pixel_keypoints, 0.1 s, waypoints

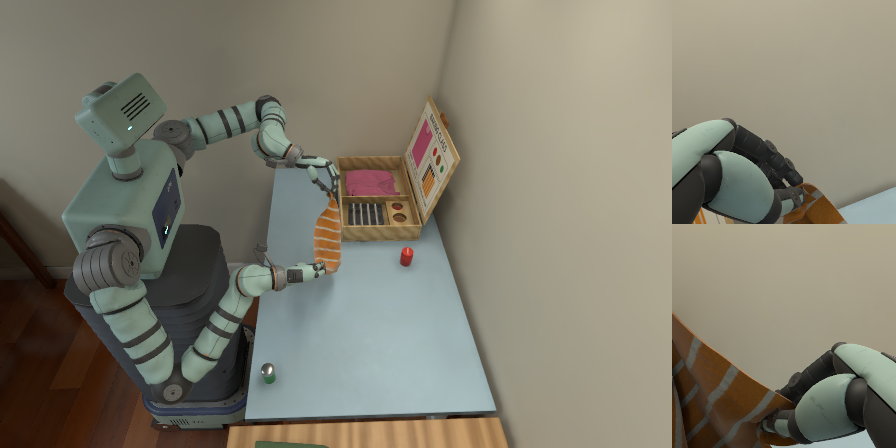R -42 113 1042, 50 -10 86, 87 4 -50, 0, tips 13 35 105, 19 42 105, 4 39 106. L -16 -88 1010, 40 90 19, -91 37 16, 0, tips 13 -36 103, 18 -48 105, 3 -46 104. Base. Camera 1042, 2 -72 -70

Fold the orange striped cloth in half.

R458580467479570474485569475t502519492i498487494m500494496 L472392510486457513493453512t502490496i499509496m500501499 B499500500
